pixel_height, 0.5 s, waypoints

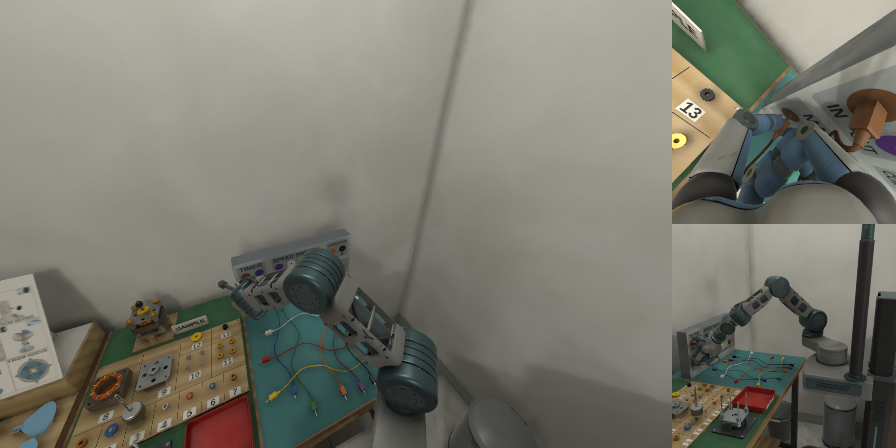R -318 675 581, -30 76 58, 89 0 46, 7, tips 0 -16 158, -23 0 94, 0 10 158, 18 0 122. Base. Camera 761, 0 51 86, 100 0 0

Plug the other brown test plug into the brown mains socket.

R251297083499500500493t500508497i499500504m500488494r507500487
